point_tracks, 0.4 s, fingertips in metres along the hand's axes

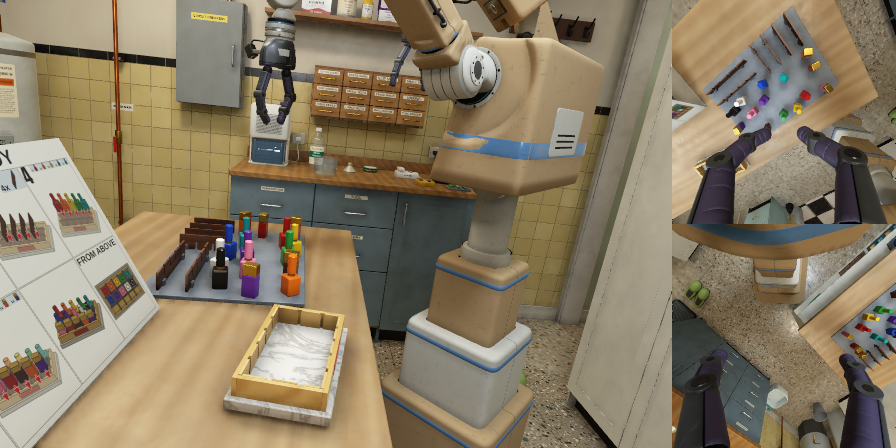R 195 -374 1164, -10 96 27, -68 13 -72, 126, tips 0 -74 146, 0 74 147. L -128 -221 901, -12 95 28, 52 -18 84, 29, tips 0 23 146, 0 -22 147. Base. Camera 1223, 10 -96 -27
0: (415.1, 34.1, 1.131)
1: (423.0, 85.1, 1.216)
2: (392.3, 79.7, 1.111)
3 thumb: (0.000, -0.074, 0.146)
4 index: (0.000, 0.074, 0.147)
10: (277.5, 54.0, 0.867)
11: (280.2, 116.0, 0.921)
12: (265.0, 115.5, 0.880)
13 thumb: (0.000, 0.023, 0.146)
14 index: (0.000, -0.022, 0.147)
base: (0.000, 0.000, 0.000)

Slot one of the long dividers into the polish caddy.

0: (415.2, 34.1, 1.131)
1: (423.0, 85.1, 1.217)
2: (392.3, 79.7, 1.111)
10: (278.1, 51.9, 0.858)
11: (273.7, 113.8, 0.915)
12: (268.9, 114.4, 0.867)
14 index: (0.000, -0.023, 0.147)
